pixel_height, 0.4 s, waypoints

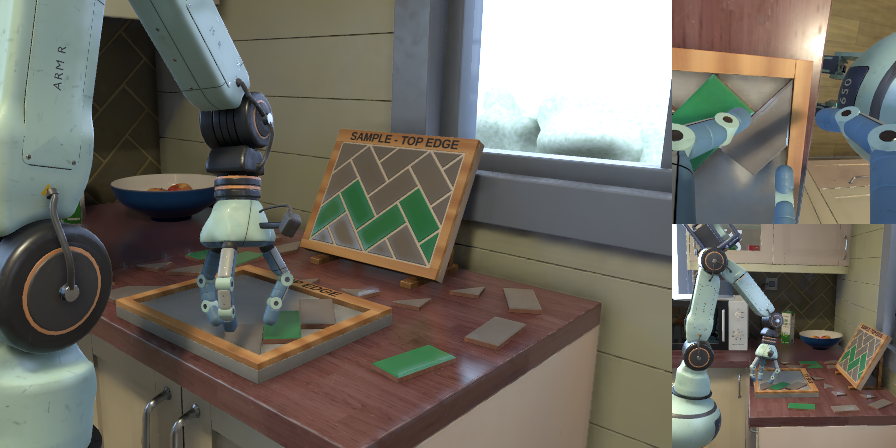R -121 298 771, 3 96 -26, -92 -8 -38, 63, tips 0 -40 147, 34 19 146, -34 20 146. Base. Camera 359, 0 22 98, 100 -1 0

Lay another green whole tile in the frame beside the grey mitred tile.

R329310074495555503503t500499500i502501500m498501500
